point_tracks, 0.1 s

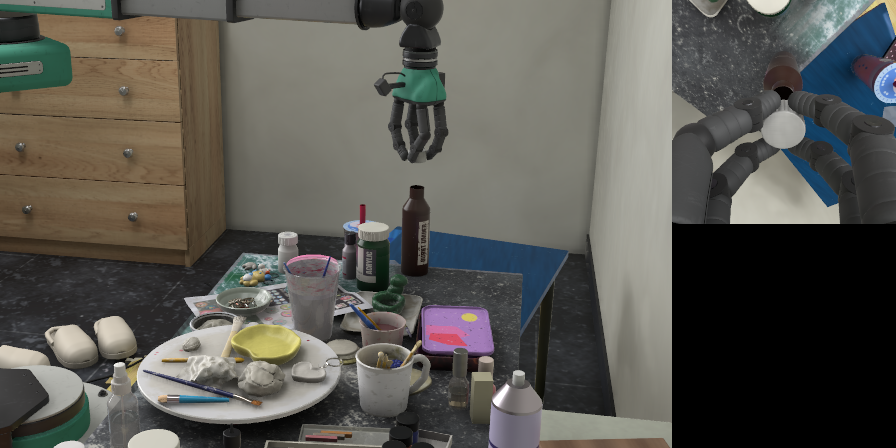R 142 -126 1663, 0 95 33, -57 -27 77, 5, tips 20 -9 146, 18 11 147, -18 10 146, -18 -11 147. Camera 1247, 0 -95 -32
0: (418.3, 82.6, 1.624)
1: (420.7, 152.3, 1.653)
2: (411.7, 149.4, 1.672)
3: (0.020, -0.009, 0.146)
4: (0.018, 0.011, 0.147)
5: (-0.018, 0.010, 0.146)
6: (-0.018, -0.011, 0.147)

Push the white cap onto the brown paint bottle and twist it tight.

0: (418.3, 82.6, 1.624)
1: (419.9, 152.1, 1.655)
2: (412.6, 149.7, 1.671)
3: (0.019, -0.009, 0.146)
4: (0.018, 0.008, 0.146)
5: (-0.018, 0.008, 0.146)
6: (-0.018, -0.009, 0.146)
